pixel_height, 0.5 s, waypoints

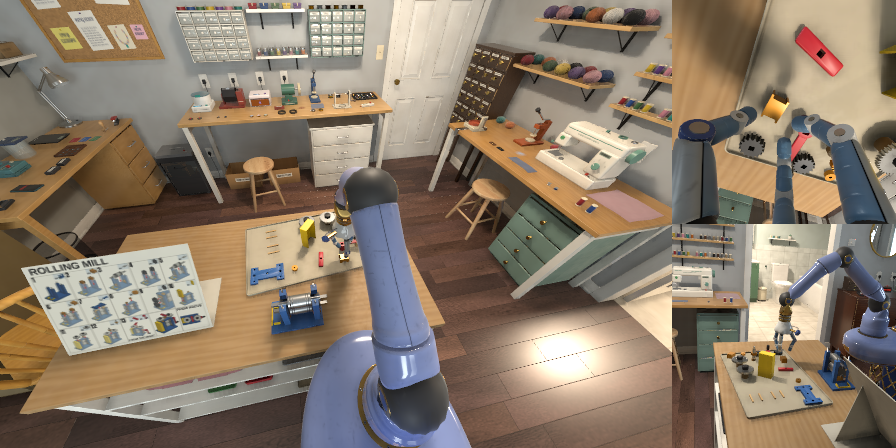R 31 708 565, 0 100 1, -19 -1 98, 38, tips 0 -43 147, 16 9 147, -16 10 147. Base. Camera 784, 0 72 70, 100 0 0

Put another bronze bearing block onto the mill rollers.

R343249053499500500499t500501500i500500500m500500500 B500500500
